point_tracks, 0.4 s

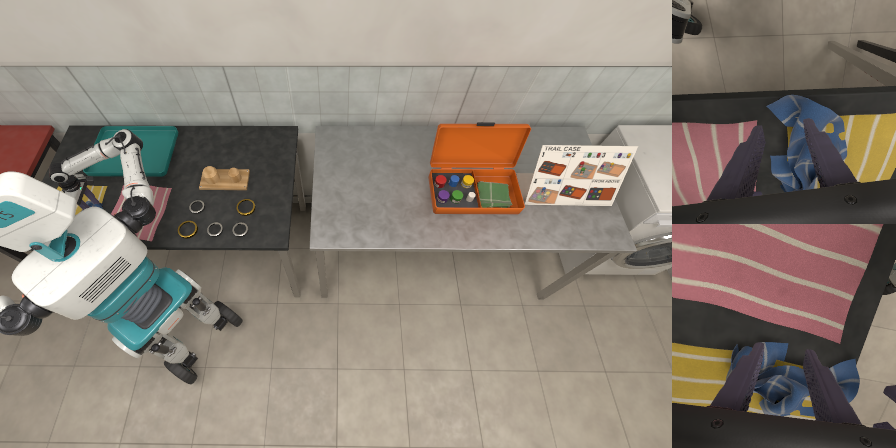R -1110 -77 1675, -4 49 87, 4 87 -49, 49. L -1159 55 1602, -2 24 97, -99 9 -5, 48. Base. Camera 1530, -1 -48 -87
0: (77.9, 191.4, 1.571)
1: (94.9, 200.0, 1.692)
2: (90.6, 212.7, 1.659)
10: (50.3, 229.2, 1.485)
11: (62.3, 236.2, 1.600)
12: (78.3, 234.7, 1.603)
base: (0.000, 0.000, 0.000)

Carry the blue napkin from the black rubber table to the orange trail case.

0: (72.6, 194.2, 1.598)
1: (91.5, 202.5, 1.719)
2: (86.4, 214.6, 1.687)
10: (58.7, 228.6, 1.519)
11: (69.8, 234.4, 1.634)
12: (85.0, 232.4, 1.639)
